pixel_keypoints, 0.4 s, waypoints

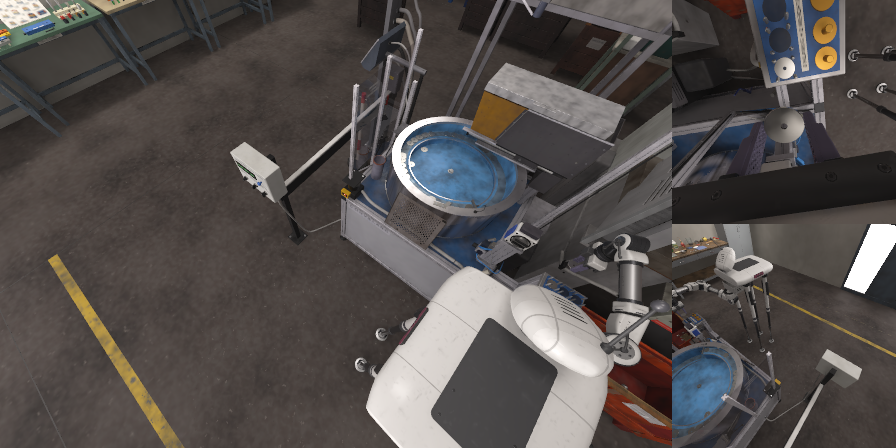R 1028 175 1042, 1 47 88, -61 70 -37, 45. Base. Camera 1235, -1 -47 -88

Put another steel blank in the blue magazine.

R751569575729575564726587570 B500500500
